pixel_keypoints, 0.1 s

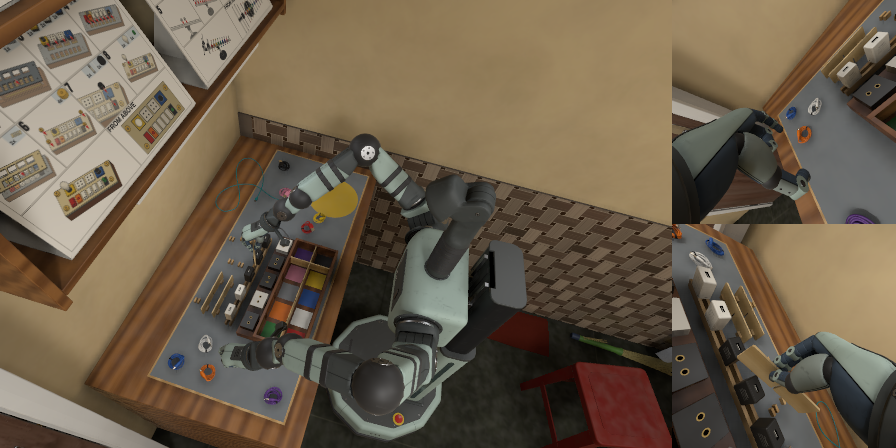R -268 76 1269, -13 60 79, -98 3 -19, 0, tips 13 34 104, 21 43 106, 6 44 106, -8 35 48. L -254 357 1027, -10 57 81, 97 23 -4, 42, tips 13 -2 99, 13 -77 100, 5 -37 62, -8 -34 55. Base. Camera 1224, 10 -58 -81

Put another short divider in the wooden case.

R430509495433541496427544493t504531482i494484492m498484490r500500500 L398679500412705500393697500t500500500m500500499r500500500 B500500500
